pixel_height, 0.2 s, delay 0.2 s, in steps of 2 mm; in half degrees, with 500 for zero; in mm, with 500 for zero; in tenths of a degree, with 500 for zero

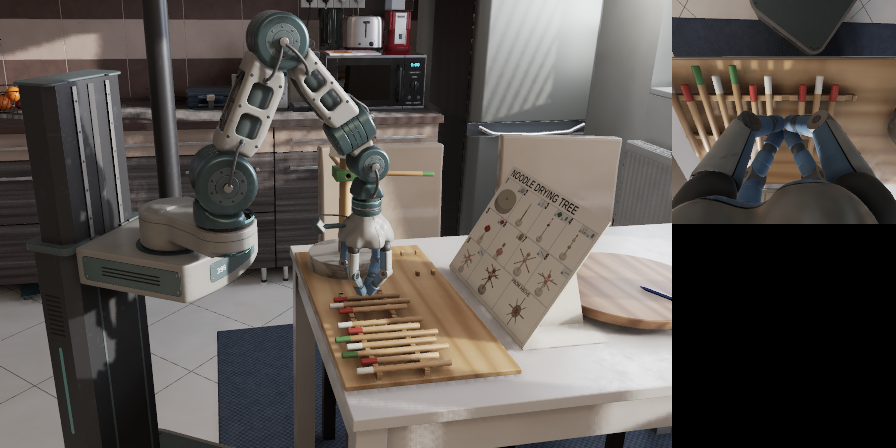R 68 588 1264, 1 100 0, 56 0 83, 4, tips 0 -12 158, 12 0 158, 0 12 158, -12 0 158. Base. Camera 1439, 0 34 94, 100 -1 0

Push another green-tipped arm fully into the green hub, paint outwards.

R368286426500500500524t500487500i511500500m500512500r489500500 B500500500
